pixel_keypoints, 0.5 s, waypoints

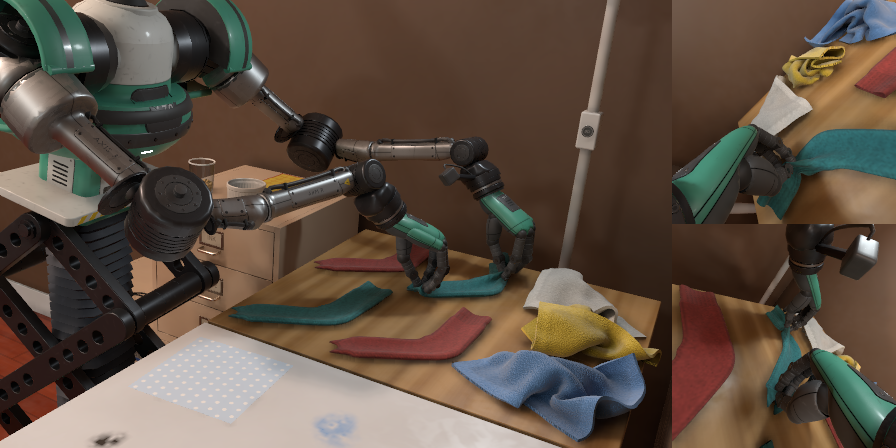R 143 98 1188, 2 94 33, 98 -9 17, 0, tips 15 44 122, 21 56 125, 4 55 124, -12 53 122, -27 55 109. L 302 81 1261, -6 94 33, -78 -25 57, 0, tips 19 -49 121, 27 -58 126, 4 -53 124, -13 -50 122, -27 -52 109. Base. Camera 670, 7 -94 -33

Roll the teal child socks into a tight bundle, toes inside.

R584465494t502510496i499492497m500498499r500500500l500500500 L676452494662546494672549494t502474483i493522489m501507496r500500500l500500500 B500500500
